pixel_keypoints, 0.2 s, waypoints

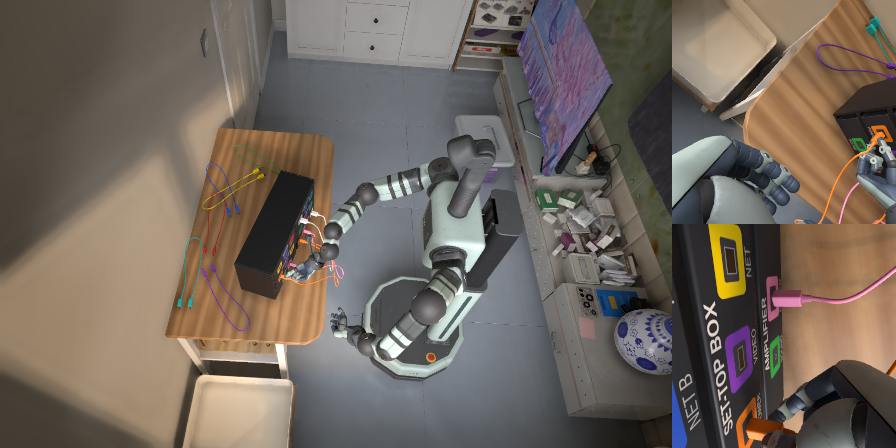R -186 197 1708, -93 34 -14, 5 50 87, 0, tips 9 34 103, 13 51 106, 6 38 53, -8 36 47. L 4 303 1527, -21 -71 68, 49 -67 -55, 24, tips 12 -21 104, 18 -58 106, 3 -57 105, -10 -58 102. Base. Camera 1658, 5 -55 -83

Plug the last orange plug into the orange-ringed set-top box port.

R481560500451575500452578500t509533480i508464477m499500500r500500500 L508678500502627502498636498t500500500i500500500m500500500r500500500
